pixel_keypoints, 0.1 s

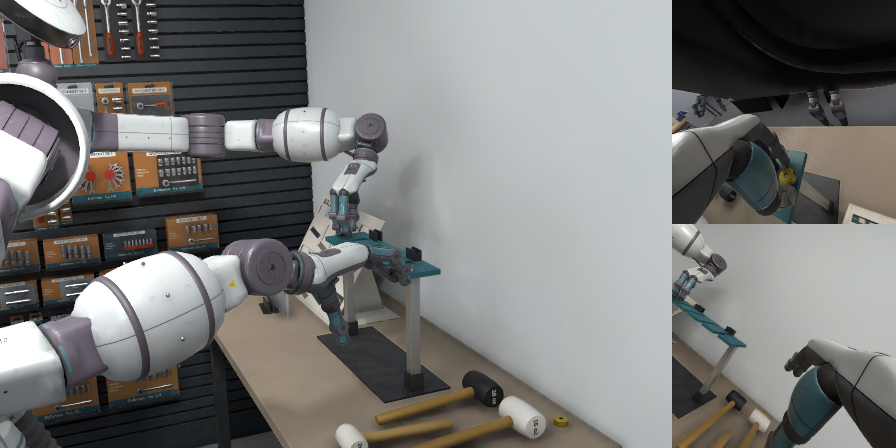R 56 135 1182, 49 71 51, 64 -69 34, 119, tips 21 -14 152, 30 130 154, 6 130 155. L 29 7 1801, 3 97 23, 45 -22 86, 33, tips 21 -31 153, 30 -85 155, 5 -85 155. Base. Camera 693, -4 -98 -22

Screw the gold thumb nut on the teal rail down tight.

R496546500i500500500m500500500 L508432501510498505509506497t500501500i500500500m500500500 B500500500
